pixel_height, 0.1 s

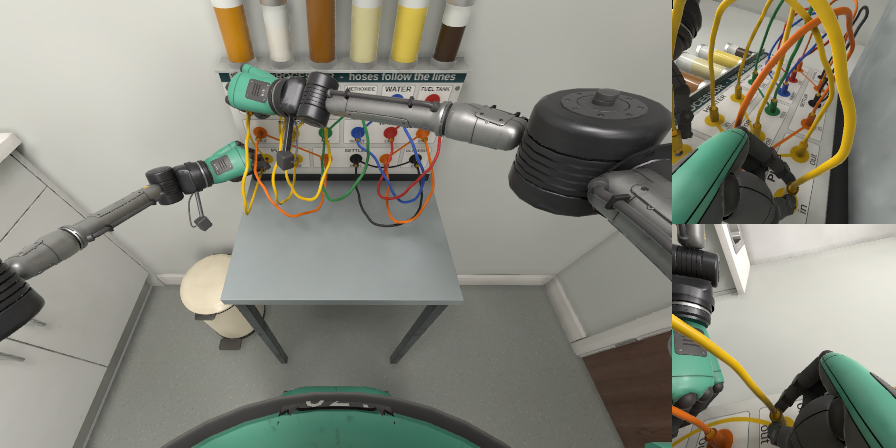R -183 329 540, -28 65 71, -91 -42 2, 4, tips 14 30 124, 16 54 125, 7 45 63, -10 43 56, -22 42 51. L -186 487 538, 36 63 69, -82 57 -9, 0, tips 11 -37 124, 20 -58 126, 6 -45 62, -10 -43 56, -22 -42 51. Base. Head 0 50. Camera 578, 0 80 59, 100 0 0

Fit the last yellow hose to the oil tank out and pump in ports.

R247108250500500500496t502508498i501493497m500500500r500500499l500500500 L261166090500493501500t505483494i500518493r500500500l501501500 B500500500
